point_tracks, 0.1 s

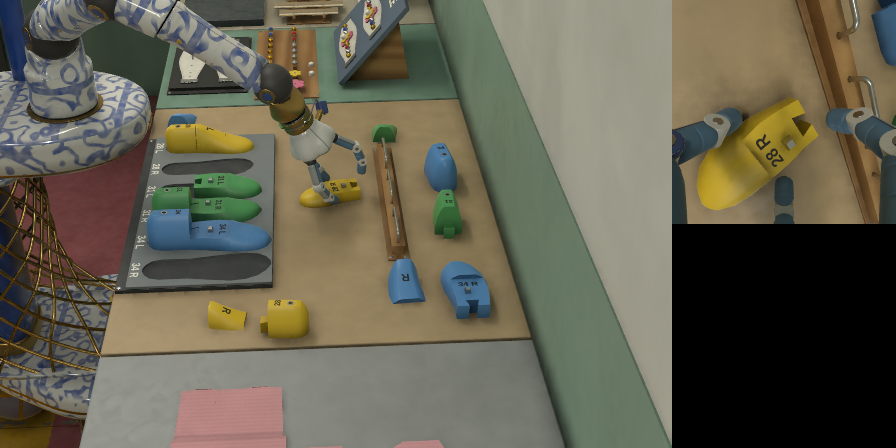R 6 -84 1984, 48 67 57, 61 22 -76, 77, tips 0 -47 147, 40 24 146, -40 23 147. Base. Camera 1078, -2 -83 -56
0: (307.5, 135.4, 1.916)
1: (323.0, 175.1, 2.021)
2: (353.5, 184.3, 1.947)
3: (0.000, -0.047, 0.147)
4: (0.040, 0.024, 0.146)
5: (-0.040, 0.023, 0.147)
base: (0.000, 0.000, 0.000)

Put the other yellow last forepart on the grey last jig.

0: (306.6, 139.9, 1.920)
1: (323.4, 179.7, 2.023)
2: (351.2, 188.2, 1.954)
3: (0.000, -0.042, 0.147)
4: (0.036, 0.021, 0.146)
5: (-0.036, 0.020, 0.147)
